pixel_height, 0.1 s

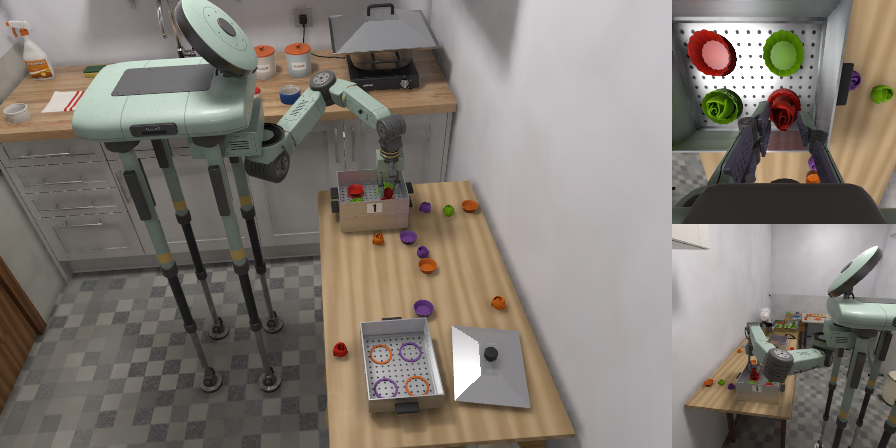R 129 1051 1360, 0 100 8, 100 0 5, 35. Base. Camera 1311, -3 66 75, 100 4 0

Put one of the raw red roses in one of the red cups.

R388193238500500500498 B500500500
